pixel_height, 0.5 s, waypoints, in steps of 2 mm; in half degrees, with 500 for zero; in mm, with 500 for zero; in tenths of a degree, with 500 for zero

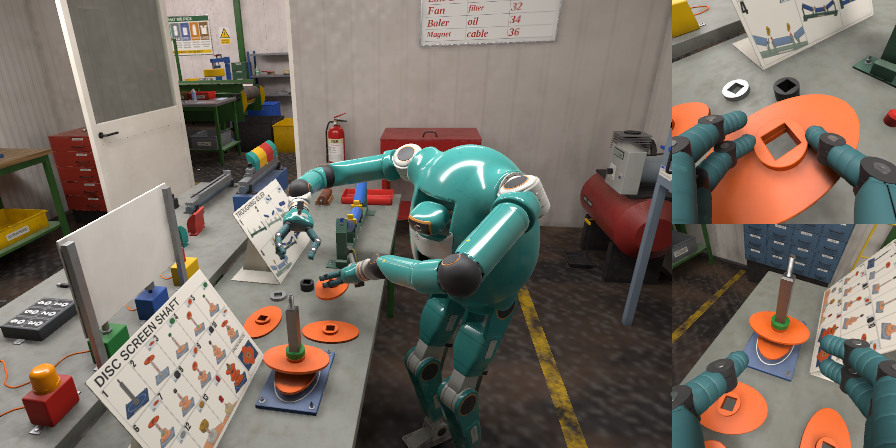R -129 543 1109, 0 50 -86, -97 -19 -11, 61, tips 0 -39 146, 12 39 147, -12 39 147. L -32 702 1239, -60 51 62, 77 15 62, 45, tips 0 27 147, 12 -39 147, -12 -32 149. Base. Camera 1580, -1 38 92, 100 4 0

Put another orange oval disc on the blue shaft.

R298224548500499500499t500501500i500499500m500500500 L325263489501498500485t500490499m500513498 B500500500
